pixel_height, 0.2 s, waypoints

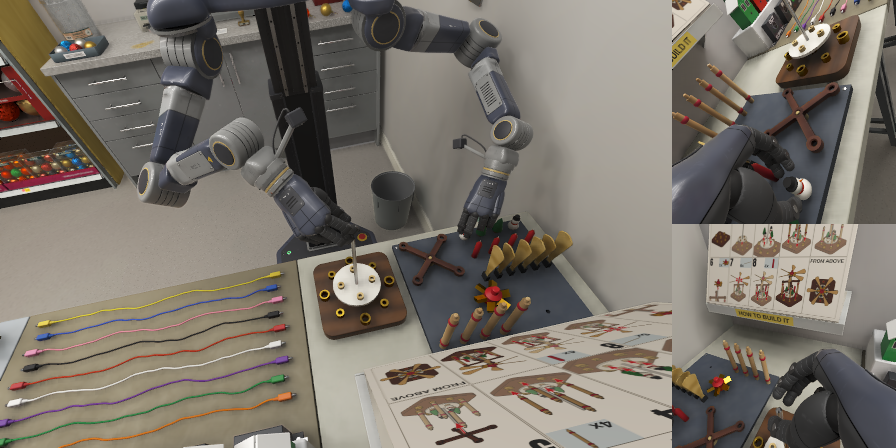R -20 452 386, 62 76 20, 30 0 -95, 17, tips 15 31 125, 23 63 125, 6 63 125, -10 40 66, -22 39 60. L 278 658 533, -1 100 -3, 54 3 84, 28, tips 15 -25 124, 24 -69 126, 6 -69 126, -10 -40 66, -21 -39 60. Base. Camera 708, -7 76 65, 100 9 0

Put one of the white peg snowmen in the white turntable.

R349231233499500501501t500499500i500500500m500500500r500500500l500500500 L466228037492501498501t500500500i500500500m500500500r500500500l500500499 B500500500
